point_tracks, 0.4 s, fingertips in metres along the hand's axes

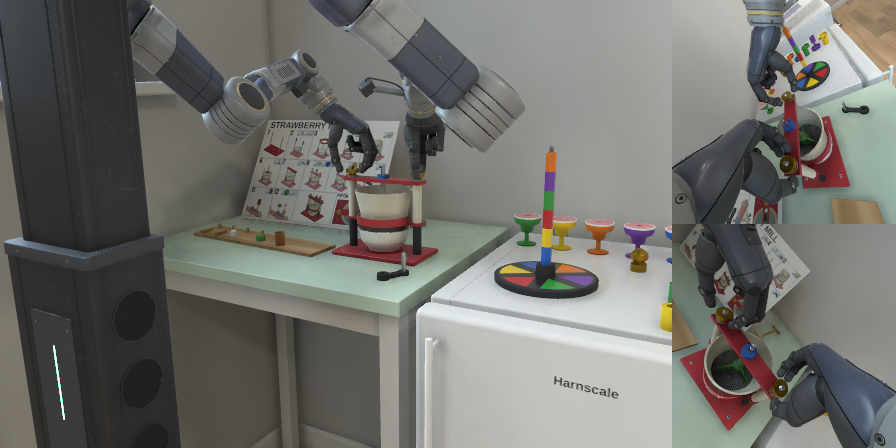R 165 -110 1246, 4 97 23, 21 -23 95, 32, tips 15 23 124, 23 70 125, 6 71 125, -10 40 61, -22 40 56. L 34 -125 1331, 3 97 23, -98 -2 21, 35, tips 15 -22 124, 24 -71 125, 6 -72 125, -10 -40 66, -21 -39 60. Base. Camera 1218, -3 -97 -23
0: (415.5, 109.3, 1.219)
1: (414.8, 171.1, 1.222)
2: (416.9, 167.2, 1.271)
3 thumb: (0.015, 0.023, 0.124)
4 index: (0.023, 0.070, 0.125)
5 middle: (0.006, 0.071, 0.125)
6 ring: (-0.010, 0.040, 0.061)
7 little: (-0.022, 0.040, 0.056)
10: (349.0, 109.5, 1.304)
11: (338.2, 165.6, 1.336)
12: (362.9, 165.5, 1.325)
13 thumb: (0.015, -0.022, 0.124)
14 index: (0.024, -0.071, 0.125)
15 middle: (0.006, -0.072, 0.125)
16 ring: (-0.010, -0.040, 0.066)
17 little: (-0.021, -0.039, 0.060)
base: (0.000, 0.000, 0.000)

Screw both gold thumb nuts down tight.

0: (415.6, 109.7, 1.220)
1: (414.9, 171.3, 1.223)
2: (417.0, 167.5, 1.272)
5 middle: (0.006, 0.070, 0.125)
6 ring: (-0.010, 0.040, 0.064)
7 little: (-0.021, 0.039, 0.059)
10: (349.5, 109.8, 1.305)
11: (338.5, 165.8, 1.338)
12: (363.2, 165.8, 1.326)
13 thumb: (0.014, -0.021, 0.124)
16 ring: (-0.010, -0.040, 0.065)
